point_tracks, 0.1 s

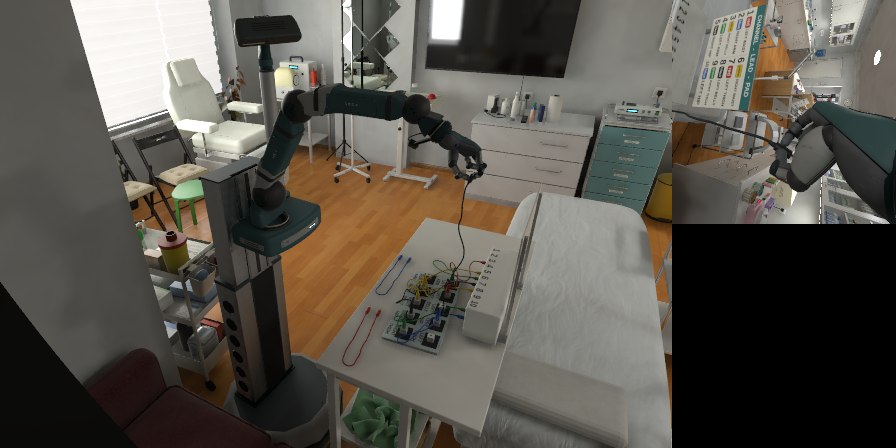R 354 -113 1123, 19 96 -18, 97 -16 21, 2, tips 18 34 106, 19 57 107, 7 45 63. Base. Camera 1915, -3 -87 -49
0: (460.1, 136.8, 1.145)
1: (467.8, 180.2, 1.121)
2: (475.3, 179.1, 1.125)
3: (0.018, 0.034, 0.106)
4: (0.019, 0.057, 0.107)
5: (0.007, 0.045, 0.063)
base: (0.000, 0.000, 0.000)

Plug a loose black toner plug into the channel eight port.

0: (461.6, 128.2, 1.137)
1: (469.8, 171.7, 1.113)
2: (476.8, 170.7, 1.117)
3: (0.018, 0.040, 0.103)
4: (0.019, 0.051, 0.105)
